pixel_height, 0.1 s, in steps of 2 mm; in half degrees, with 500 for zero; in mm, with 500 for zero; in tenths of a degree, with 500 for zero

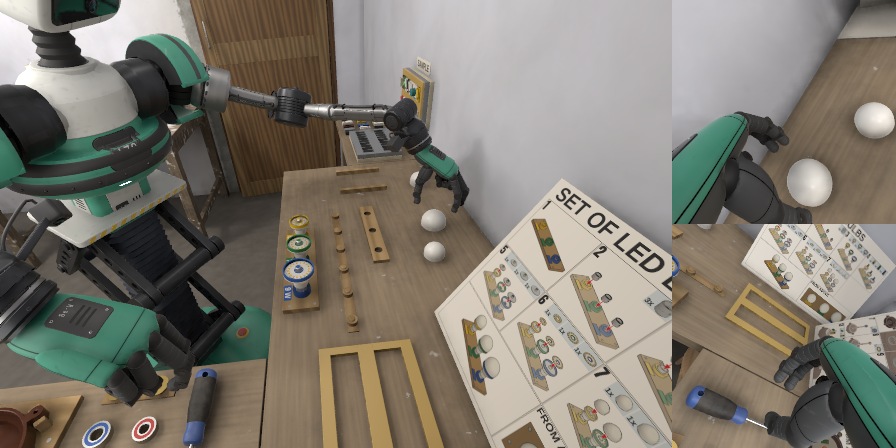R -224 342 200, 1 100 0, 100 -1 -1, 32, tips 15 23 124, 24 71 125, 6 70 125, -10 40 66, -22 39 59. L 217 428 665, 0 100 0, -91 0 42, 73, tips 15 -3 125, 24 -91 126, 6 -91 125, -10 -40 66, -21 -39 60. Base. Camera 1297, -3 58 81, 100 6 0

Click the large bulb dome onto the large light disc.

R154373478500500500501t500500500i500500499m500500500l500500500 L435203432500500500501t500500500i500500500m500500500r500500500l500500500
